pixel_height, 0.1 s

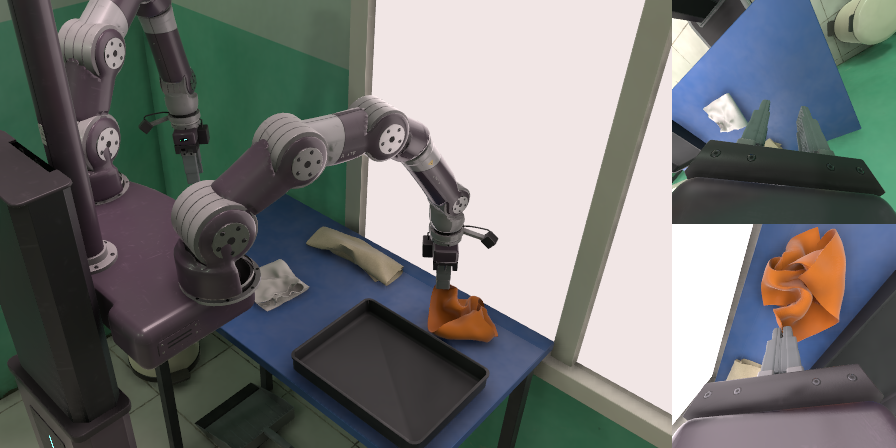R 241 954 1149, 6 100 5, -10 6 -99, 2. L -315 845 1398, 7 100 -6, -4 6 100, 39. Base. Camera 1041, 1 58 82, 100 -1 0

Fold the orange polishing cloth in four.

R445269124506505497503 L194172196 B500500500
